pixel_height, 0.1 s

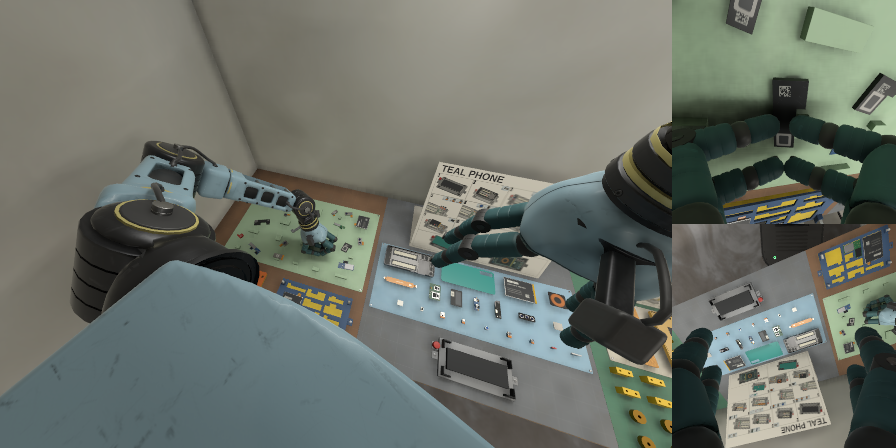R 180 230 78, 0 100 0, -80 0 60, 112, tips 19 -66 131, 19 66 131, -19 66 131, -19 -66 131. L -47 713 343, 25 94 -24, 96 -27 -6, 6, tips 19 11 109, 19 -11 110, -19 -8 109, -19 8 109. Base. Camera 718, 0 84 54, 100 0 0

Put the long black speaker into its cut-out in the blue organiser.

R506279488 L322252003500500500497t500498499i500503498m500501499r500499499 B500500500
